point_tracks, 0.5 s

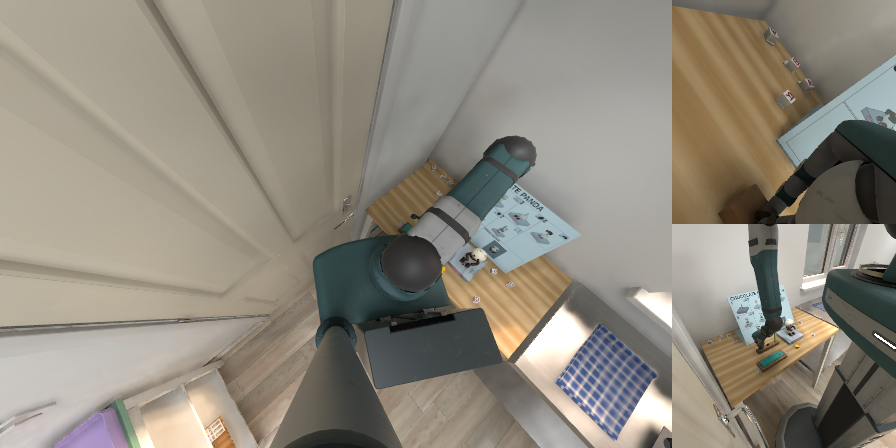R 451 -9 1065, 7 42 91, 64 -72 28, 0, tips 15 36 125, 16 55 126, 7 44 74. Base. Camera 1027, 0 -36 -93
0: (438.8, 209.3, 0.956)
1: (428.9, 222.7, 1.062)
2: (431.0, 219.6, 1.068)
3: (0.015, 0.036, 0.125)
4: (0.016, 0.055, 0.126)
5: (0.007, 0.044, 0.074)
base: (0.000, 0.000, 0.000)

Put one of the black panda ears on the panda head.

0: (439.9, 208.3, 0.947)
1: (429.7, 221.8, 1.053)
2: (431.9, 218.8, 1.058)
3: (0.016, 0.043, 0.123)
4: (0.017, 0.050, 0.124)
5: (0.007, 0.044, 0.069)
